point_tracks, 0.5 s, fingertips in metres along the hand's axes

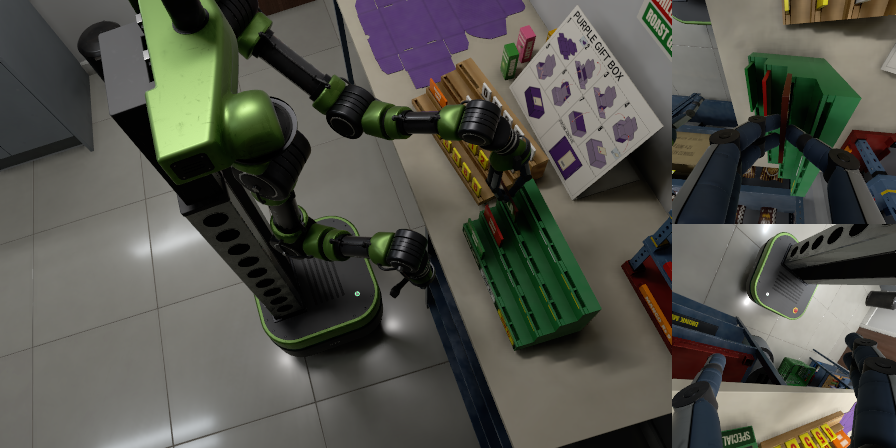R 167 112 1365, -17 5 98, -77 -63 -10, 126, tips 0 -75 146, 12 74 147, -12 74 147. L 405 -74 1256, 19 69 70, 96 -27 0, 1, tips 0 8 145, 12 -10 147, -12 -9 147. Base. Camera 2210, -15 -44 -89
0: (415.5, 268.6, 1.247)
1: (422.0, 284.5, 1.372)
2: (378.7, 249.0, 1.357)
3 thumb: (0.000, -0.075, 0.146)
4 index: (0.012, 0.074, 0.147)
5 middle: (-0.012, 0.074, 0.147)
10: (509.3, 151.8, 1.171)
11: (511.5, 190.3, 1.256)
12: (503.1, 192.7, 1.256)
13 thumb: (0.000, 0.008, 0.145)
14 index: (0.012, -0.010, 0.147)
15 middle: (-0.012, -0.009, 0.147)
base: (0.000, 0.000, 0.000)

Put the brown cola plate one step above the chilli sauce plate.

0: (415.3, 268.4, 1.247)
1: (422.0, 284.3, 1.372)
2: (378.6, 248.9, 1.357)
10: (515.5, 161.3, 1.165)
11: (517.5, 199.6, 1.249)
12: (509.2, 201.9, 1.249)
13 thumb: (0.000, -0.004, 0.139)
14 index: (0.012, 0.001, 0.142)
15 middle: (-0.012, 0.001, 0.142)
